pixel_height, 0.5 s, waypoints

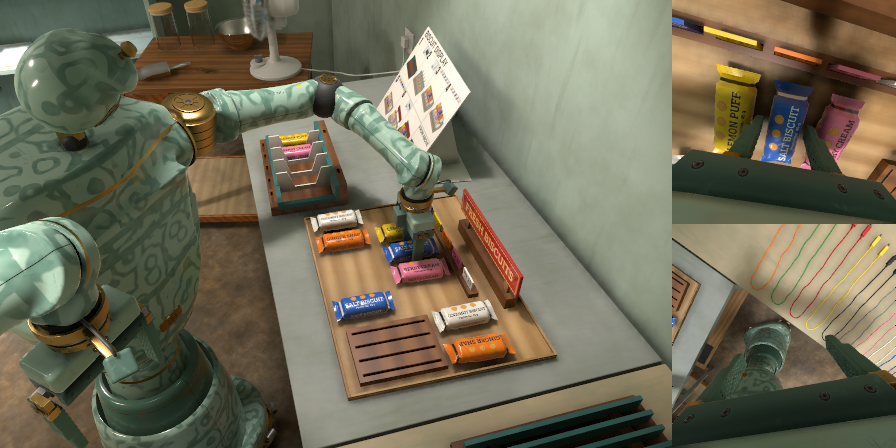R -269 525 313, 0 100 0, -46 0 -89, 110. L 144 803 828, 0 100 0, 22 0 -98, 56. Base. Camera 838, -2 66 75, 100 3 0

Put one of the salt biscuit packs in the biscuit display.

R116390314 L411245035500500500483 B500500500
